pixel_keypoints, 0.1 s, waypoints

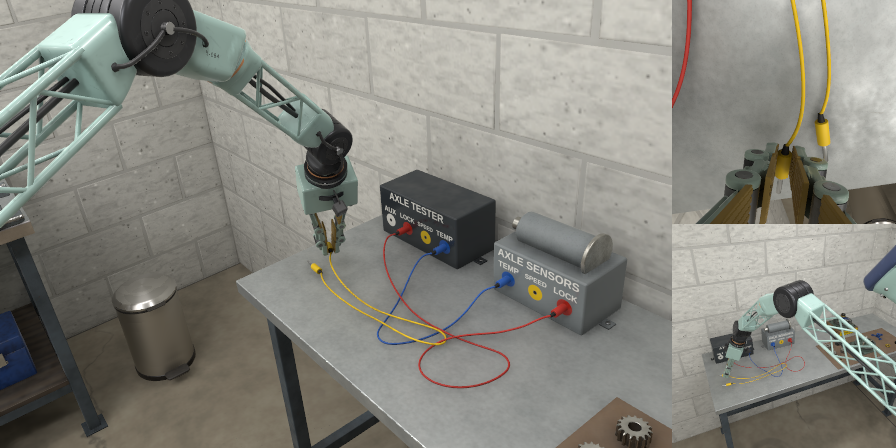R -15 47 1446, 2 64 77, -97 21 -15, 14. Base. Camera 786, -11 -87 -47

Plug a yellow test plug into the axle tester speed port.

R500461475511512474503513479 B501500500
